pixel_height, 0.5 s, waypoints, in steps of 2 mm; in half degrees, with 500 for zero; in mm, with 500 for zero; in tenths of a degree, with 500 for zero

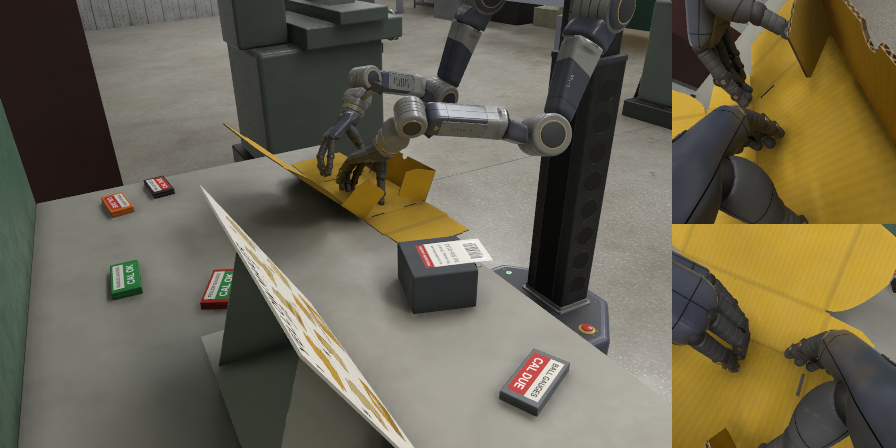R -4 540 1359, 17 93 -33, -88 -1 -48, 96, tips 17 -12 123, 21 106 124, 4 106 125, -12 107 122, -28 104 102. L 35 565 1244, -19 98 -11, 63 3 -78, 94, tips 13 10 124, 20 -101 125, 4 -97 125, -13 -102 122, -28 -101 104. Base. Camera 1380, -3 46 89, 100 6 0

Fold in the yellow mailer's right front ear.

R345166419500500500500t499498499i500499501m500500500r500499500l500500500 L365199398500500498486t502494502i501502501m500497500r500500500l500500500 B500500500
